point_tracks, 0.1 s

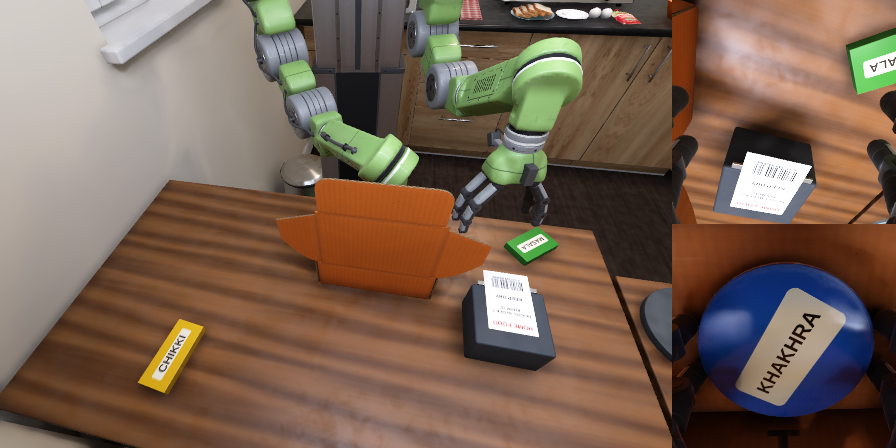R 90 72 689, 4 64 76, 98 13 -16, 111, tips 19 -62 147, 18 65 148, -18 65 147, -18 -63 148. L 303 -13 607, 5 75 65, 100 -9 2, 120, tips 19 68 146, 18 -68 147, -18 -68 147, -18 68 147. Base. Camera 597, -4 -65 -76
0: (380.9, 220.0, 0.597)
1: (347.0, 252.2, 0.699)
2: (407.9, 260.9, 0.679)
3: (0.019, -0.062, 0.147)
4: (0.018, 0.065, 0.148)
5: (-0.018, 0.065, 0.147)
6: (-0.018, -0.063, 0.148)
10: (515.0, 160.2, 0.529)
11: (531.5, 212.8, 0.609)
12: (458.6, 219.6, 0.605)
13: (0.019, 0.068, 0.146)
14: (0.018, -0.068, 0.147)
15: (-0.018, -0.068, 0.147)
16: (-0.018, 0.068, 0.147)
base: (0.000, 0.000, 0.000)

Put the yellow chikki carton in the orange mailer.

0: (380.9, 219.8, 0.597)
1: (344.0, 251.7, 0.700)
2: (411.1, 261.1, 0.678)
3: (0.019, -0.070, 0.147)
4: (0.018, 0.070, 0.147)
5: (-0.018, 0.070, 0.147)
6: (-0.018, -0.068, 0.146)
10: (514.8, 160.0, 0.529)
11: (531.4, 212.6, 0.609)
12: (458.5, 219.4, 0.606)
13: (0.019, 0.068, 0.147)
15: (-0.018, -0.069, 0.147)
